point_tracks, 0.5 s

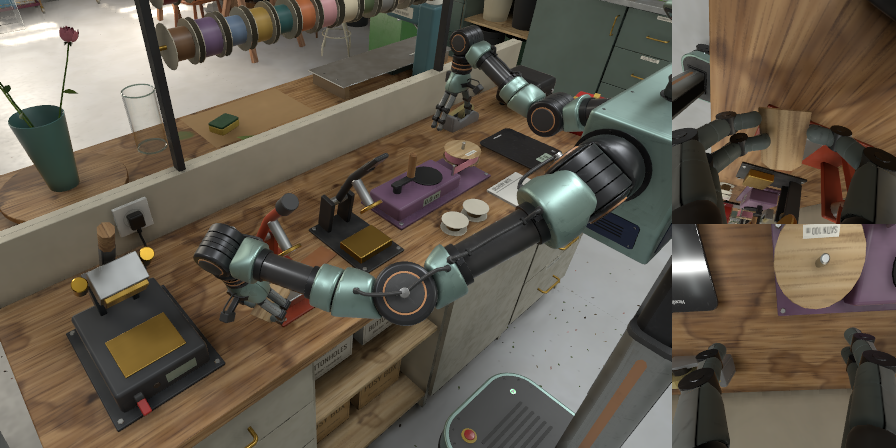R 361 -329 1503, -1 77 64, -76 41 -50, 126, tips 0 -75 146, 12 74 147, -12 74 147. L -146 179 1010, 21 58 79, -88 -24 41, 40, tips 0 31 129, 12 -30 132, -12 -21 129. Camera 843, 1 -77 -64
0: (458.5, 78.8, 1.426)
1: (466.7, 109.2, 1.540)
2: (436.4, 123.4, 1.466)
3: (0.000, -0.075, 0.146)
4: (0.012, 0.074, 0.147)
5: (-0.012, 0.074, 0.147)
10: (243.9, 281.5, 0.915)
11: (253.0, 304.9, 1.022)
12: (276.6, 313.9, 0.998)
13: (0.000, 0.031, 0.129)
14: (0.012, -0.030, 0.132)
15: (-0.012, -0.021, 0.129)

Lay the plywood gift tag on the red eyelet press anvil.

0: (458.6, 78.8, 1.426)
1: (466.8, 109.2, 1.540)
2: (436.5, 123.4, 1.466)
10: (246.7, 258.7, 0.956)
11: (264.3, 280.4, 1.063)
12: (276.9, 291.5, 1.038)
13: (0.000, 0.026, 0.127)
14: (0.012, -0.020, 0.129)
15: (-0.012, -0.020, 0.128)
